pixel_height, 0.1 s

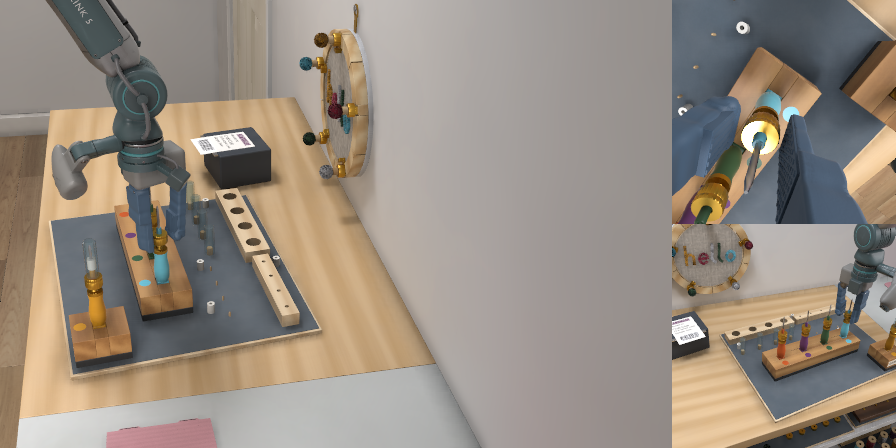R -256 689 1106, 0 100 0, -78 0 -62, 33. Base. Camera 822, 2 51 86, 100 -4 0

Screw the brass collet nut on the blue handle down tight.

R152242133500444500500 B500500500
